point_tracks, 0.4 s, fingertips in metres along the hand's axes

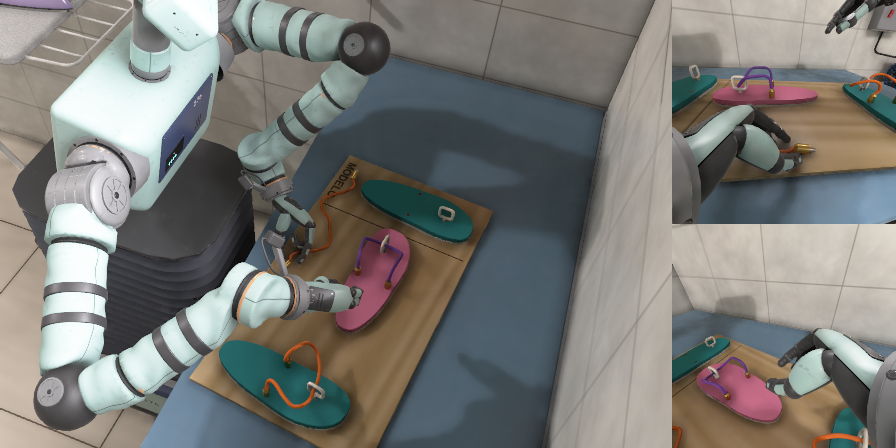R 13 100 1095, 22 -7 97, 94 27 -19, 12, tips 13 22 104, 13 57 106, 5 37 62. L -85 61 1304, -18 98 5, -97 -19 12, 11, tips 14 -23 105, 13 -56 106, 5 -37 62. Base. Camera 1874, 3 -63 -78
0: (325.6, 299.1, 0.978)
1: (333.6, 282.9, 1.098)
2: (352.6, 288.7, 1.092)
3 thumb: (0.013, 0.022, 0.104)
4 index: (0.013, 0.057, 0.106)
5 middle: (0.005, 0.037, 0.062)
10: (301.8, 193.0, 1.298)
11: (282.6, 253.5, 1.306)
12: (298.2, 256.7, 1.302)
13 thumb: (0.014, -0.023, 0.105)
14 index: (0.013, -0.056, 0.106)
15 middle: (0.005, -0.037, 0.062)
base: (0.000, 0.000, 0.000)

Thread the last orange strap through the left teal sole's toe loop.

0: (325.9, 299.5, 0.979)
1: (333.8, 283.2, 1.098)
2: (352.8, 289.1, 1.092)
4 index: (0.012, 0.056, 0.106)
10: (301.5, 194.9, 1.299)
11: (285.0, 255.9, 1.307)
12: (295.2, 258.0, 1.305)
13 thumb: (0.013, -0.028, 0.105)
14 index: (0.013, -0.049, 0.106)
